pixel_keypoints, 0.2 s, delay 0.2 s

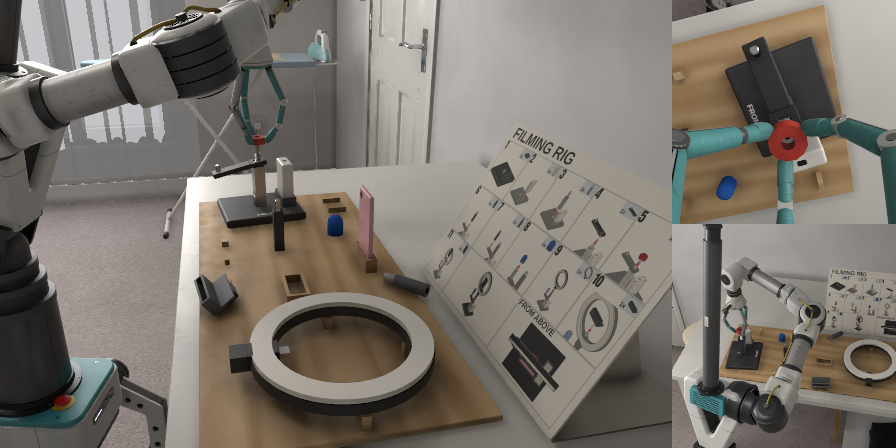R -167 -181 1194, 0 92 39, 51 -33 79, 30, tips 0 -18 198, 20 12 199, -19 12 199. Base. Camera 476, 0 -92 -39

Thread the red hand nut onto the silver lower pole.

R416291504415380509425374499t500511497i481490493m518491494 B500500500
